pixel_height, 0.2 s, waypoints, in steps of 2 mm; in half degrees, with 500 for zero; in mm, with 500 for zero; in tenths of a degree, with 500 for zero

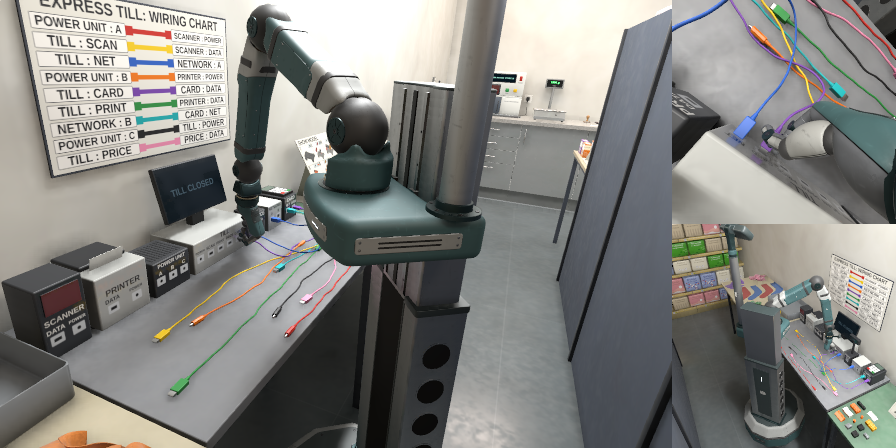R -262 499 1131, -59 74 33, 67 67 -31, 0, tips 50 54 111, 20 45 121, 5 37 70. Base. Camera 1343, 2 36 93, 100 -5 0

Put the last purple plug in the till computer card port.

R238239422500500501500t495500502i501500500m500501500 B500500500
